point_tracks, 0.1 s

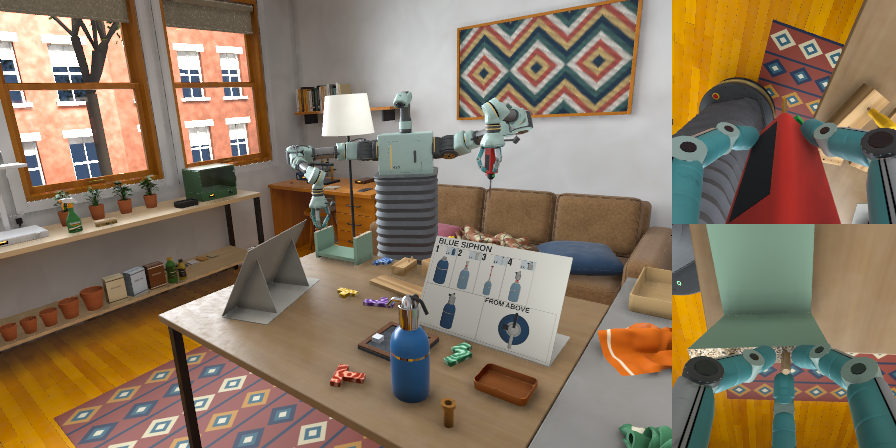R -76 6 2136, 6 97 25, -93 15 -33, 16, tips 0 -16 147, 14 8 147, -14 8 147. L 645 -228 1802, 7 96 26, 10 25 -96, 38, tips 0 24 144, 18 -21 144, -30 -3 144. Base. Camera 705, -7 -96 -26
0: (317.7, 200.3, 2.106)
1: (323.0, 223.7, 2.142)
2: (316.0, 224.8, 2.130)
3: (0.000, -0.016, 0.147)
4: (0.014, 0.008, 0.147)
5: (-0.014, 0.008, 0.147)
10: (491.7, 138.5, 1.771)
11: (494.3, 168.8, 1.774)
12: (488.1, 167.0, 1.830)
13: (0.000, 0.024, 0.144)
14: (0.018, -0.021, 0.144)
15: (-0.030, -0.003, 0.144)
base: (0.000, 0.000, 0.000)

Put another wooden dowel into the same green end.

0: (317.6, 200.0, 2.104)
1: (322.9, 223.4, 2.141)
2: (315.8, 224.6, 2.128)
3: (0.000, -0.017, 0.147)
10: (491.8, 138.2, 1.771)
11: (493.5, 168.3, 1.781)
12: (488.9, 167.0, 1.823)
13: (0.000, -0.013, 0.119)
14: (-0.023, 0.009, 0.104)
15: (0.021, 0.014, 0.104)
